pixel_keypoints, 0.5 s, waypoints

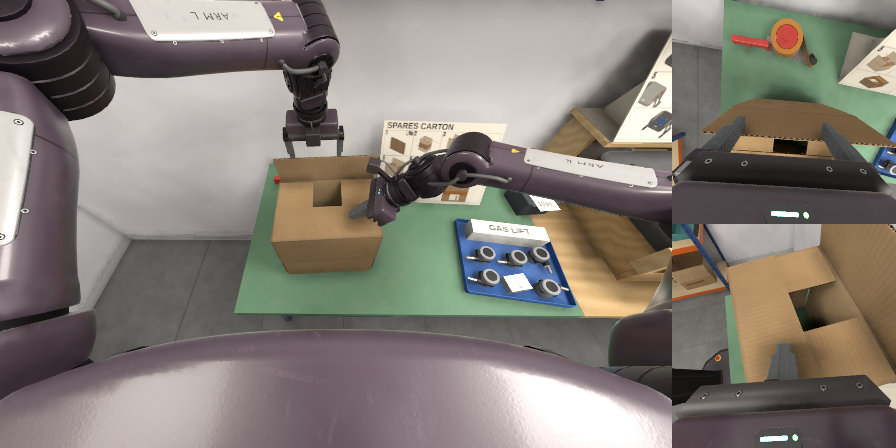R 47 -27 585, -64 31 70, 17 -83 52, 0. L -53 -182 587, -1 40 92, 100 -5 3, 110. Base. Head 0 57. Camera 1488, 0 -54 -84

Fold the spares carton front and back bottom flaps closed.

R553459511516492506517480513 L477395544505439535457442535 B500500501
